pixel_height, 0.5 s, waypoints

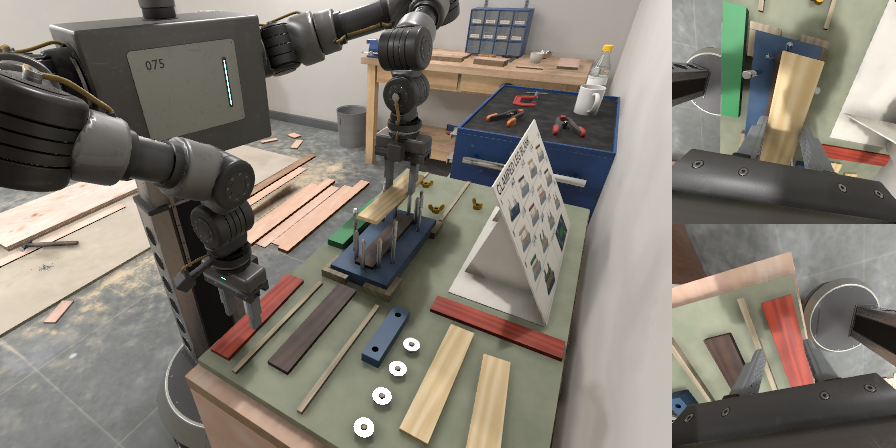R -183 530 519, 0 100 0, -84 0 55, 53. L 138 410 791, 1 100 0, 84 -1 -54, 44. Base. Camera 600, -1 54 84, 100 2 0

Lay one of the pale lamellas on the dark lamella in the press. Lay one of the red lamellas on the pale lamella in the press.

R242314068500500500500 L396197151500498501490 B500500500
